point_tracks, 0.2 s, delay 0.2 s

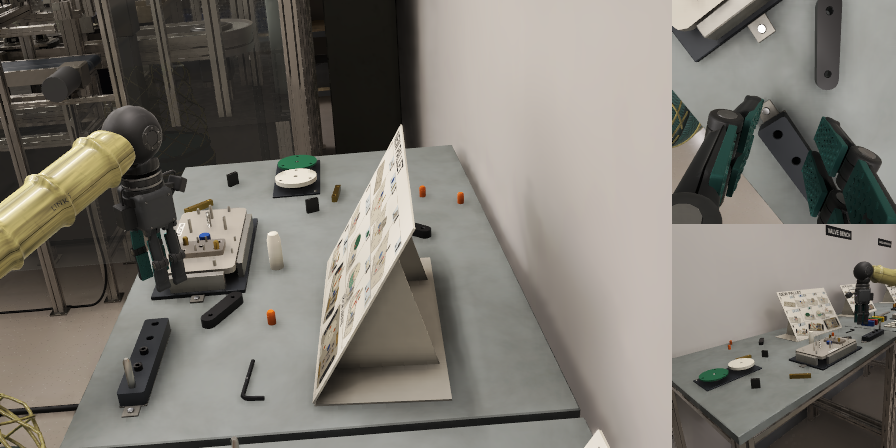R -282 75 1234, 9 90 43, 66 27 -70, 45. Base. Camera 672, -8 -90 -42
0: (145.7, 201.9, 1.181)
1: (150.5, 263.3, 1.256)
2: (170.6, 275.9, 1.211)
base: (0.000, 0.000, 0.000)

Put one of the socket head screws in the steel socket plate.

0: (132.9, 245.1, 1.128)
1: (133.4, 310.0, 1.195)
2: (163.8, 319.0, 1.162)
